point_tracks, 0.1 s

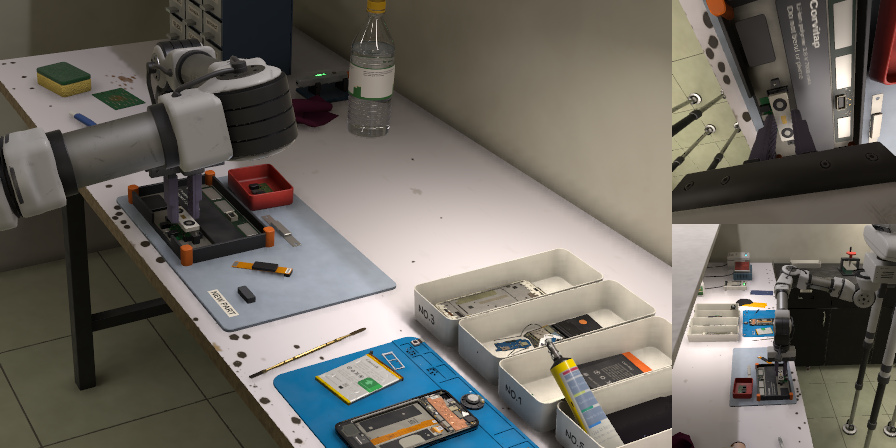R -221 -18 1619, -4 89 46, 87 -19 45, 21. Camera 1596, 5 -88 -47
0: (180.7, 133.9, 1.564)
1: (169.1, 213.1, 1.610)
2: (195.4, 207.7, 1.629)

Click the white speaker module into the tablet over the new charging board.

0: (180.8, 138.2, 1.567)
1: (176.0, 215.7, 1.618)
2: (188.8, 213.1, 1.627)
